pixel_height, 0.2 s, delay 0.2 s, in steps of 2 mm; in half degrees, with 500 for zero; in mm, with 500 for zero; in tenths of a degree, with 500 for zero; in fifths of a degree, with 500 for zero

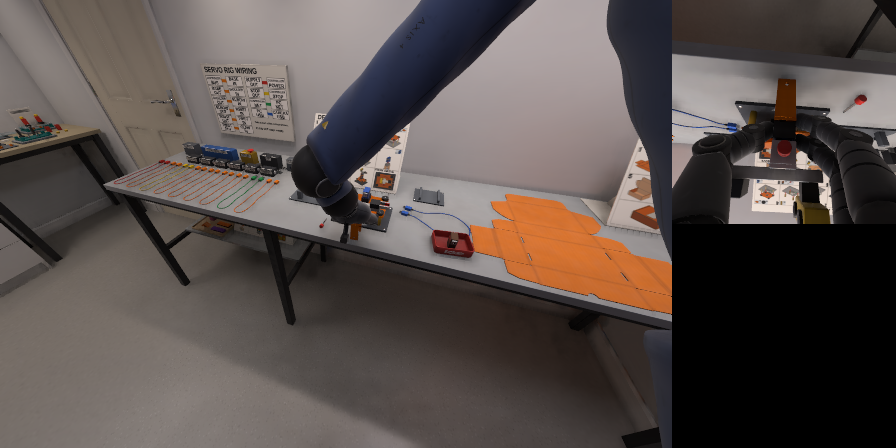R 63 426 565, 22 70 68, -95 1 31, 22, tips 0 -23 176, 15 22 178, -15 22 178. Base. Head 3 38. Camera 1283, 0 62 78, 100 0 0

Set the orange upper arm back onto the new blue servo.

R355216432500500500485t500507498i500493498m500494498 B500500500
